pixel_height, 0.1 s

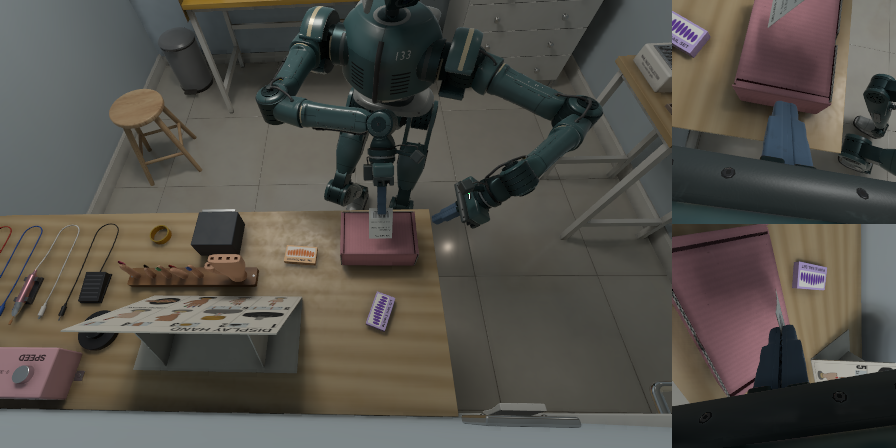R 76 720 450, 0 76 -65, -1 -65 -76, 0. L 221 747 432, -66 75 -1, 4 5 100, 0. Base. Camera 892, -5 87 49, 100 5 0

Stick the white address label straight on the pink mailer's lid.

R380211162500500500499 L432219144 B500500500
